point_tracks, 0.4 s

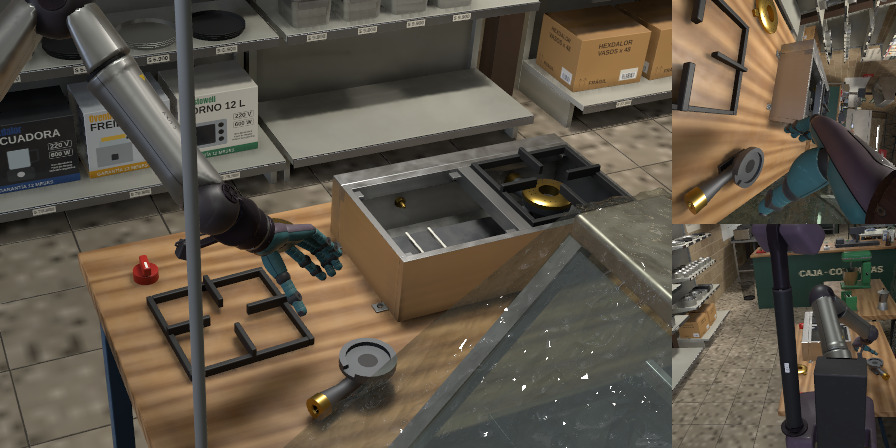R -36 101 1564, 56 80 21, 28 -42 86, 96, tips 15 -12 123, 21 106 124, 4 106 125, -13 107 122, -28 104 102. Base. Camera 1126, 4 -83 -56
0: (266.4, 226.2, 1.539)
1: (299.4, 307.5, 1.514)
2: (322.4, 271.3, 1.614)
3: (0.015, -0.012, 0.123)
4: (0.021, 0.106, 0.124)
5: (0.004, 0.106, 0.125)
6: (-0.013, 0.107, 0.122)
7: (-0.028, 0.104, 0.102)
base: (0.000, 0.000, 0.000)

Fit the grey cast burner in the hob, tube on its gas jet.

0: (305.0, 249.5, 1.516)
1: (321.8, 336.4, 1.526)
2: (343.0, 289.3, 1.617)
